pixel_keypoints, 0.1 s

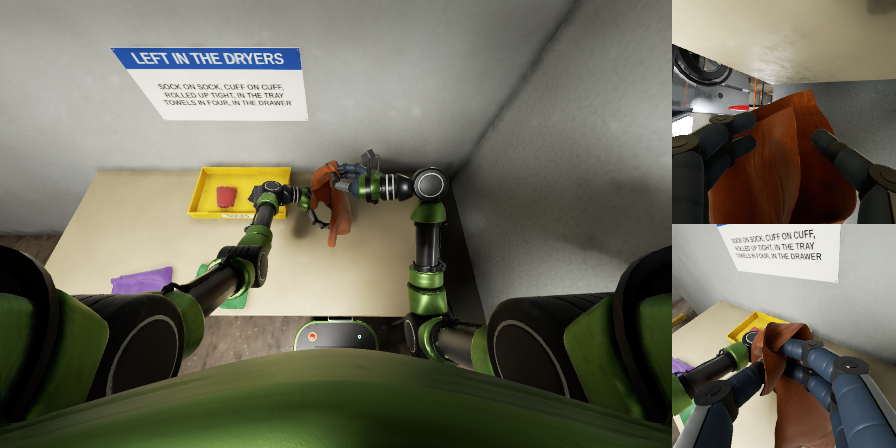R 6 -134 653, -64 -37 67, 75 -51 43, 0, tips 0 -8 146, 12 6 147, -12 6 147. L -14 -22 913, 79 61 11, 53 -76 38, 49, tips 0 34 146, 12 -33 147, -12 -32 147. Base. Head 0 63. Camera 1784, 0 -45 -89

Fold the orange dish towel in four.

R534442500t500526485i500482491m500479489 L471461501t500500500i500500500m500500500 B500500500 E500500
